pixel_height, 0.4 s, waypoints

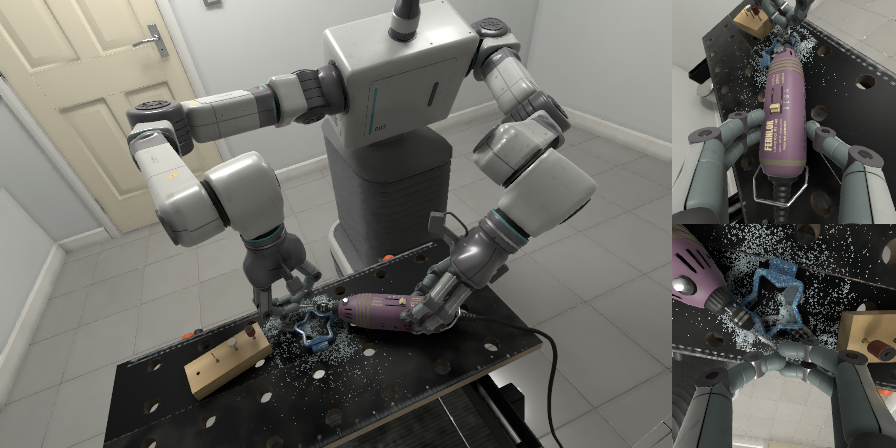R -143 447 345, 2 100 -1, -82 1 -57, 0, tips 0 -7 129, 12 3 130, -12 2 130. L 51 431 307, -72 68 -16, 18 40 90, 42, tips 0 30 145, 12 -28 146, -12 -30 146. Camera 466, -10 63 77, 99 16 0

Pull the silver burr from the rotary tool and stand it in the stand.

R294305020500503501500t500503499i500497498m500498499 L415306035500500500485t500478493i500516496m500517495
